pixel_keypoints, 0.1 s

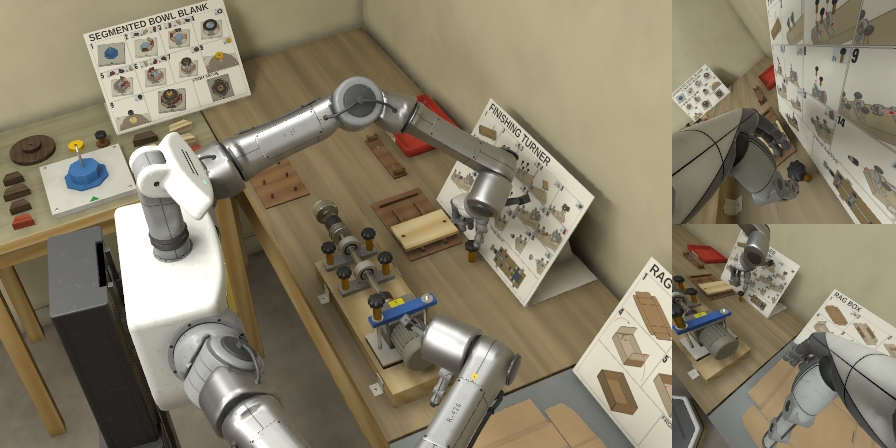R 211 271 1542, -16 70 70, 76 -37 54, 104, tips 9 -10 133, 25 112 135, 6 113 135, -11 113 131. L 315 22 2050, 8 74 67, 30 62 -73, 46, tips 13 -19 134, 25 -81 136, 7 -82 136, -11 -44 67. Base. Camera 1492, -9 -74 -66

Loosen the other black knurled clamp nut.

R638669500595756500643707500t500500500i500500500m500500500r500500500 L635452499641526497628497500t500501500i500500500m500499500r500501503 B500500500
